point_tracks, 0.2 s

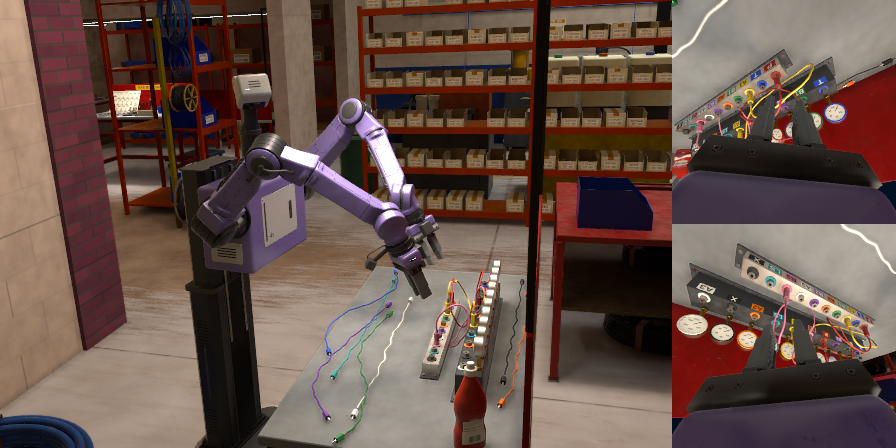R 220 171 1723, 44 85 28, -33 -14 94, 27. L 298 102 2025, 47 88 7, 79 -45 42, 27. Base. Camera 859, -5 -96 -29
0: (401.9, 250.5, 1.689)
1: (425.2, 292.3, 1.701)
2: (417.0, 287.9, 1.745)
10: (415.8, 221.9, 2.017)
11: (439.9, 253.4, 2.034)
12: (428.5, 260.8, 2.015)
base: (0.000, 0.000, 0.000)

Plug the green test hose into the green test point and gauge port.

0: (395.2, 258.8, 1.634)
1: (412.9, 305.3, 1.642)
2: (403.3, 301.0, 1.685)
10: (425.7, 226.6, 1.971)
11: (447.8, 259.2, 1.999)
12: (434.7, 266.6, 1.987)
